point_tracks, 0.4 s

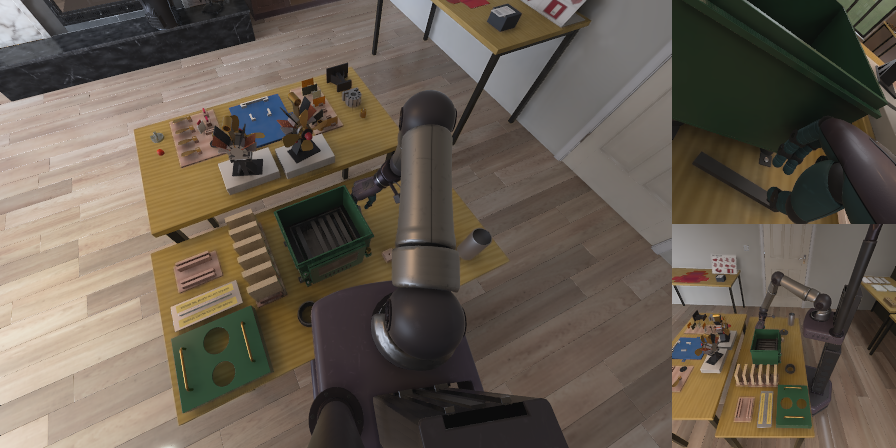R 95 -62 1038, 0 47 88, -99 12 -7, 20, tips 14 29 125, 23 65 125, 6 65 125, -10 40 66, -21 39 59. Base. Camera 981, 0 -47 -88
0: (363.7, 187.0, 0.933)
1: (366.2, 205.4, 1.040)
2: (355.3, 206.7, 1.037)
3: (0.014, 0.029, 0.125)
4: (0.023, 0.065, 0.125)
5: (0.006, 0.065, 0.125)
6: (-0.010, 0.040, 0.066)
7: (-0.021, 0.039, 0.059)
base: (0.000, 0.000, 0.000)

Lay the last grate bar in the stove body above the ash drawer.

0: (362.6, 195.1, 0.974)
1: (365.1, 211.8, 1.081)
2: (354.7, 213.1, 1.079)
3: (0.015, 0.030, 0.125)
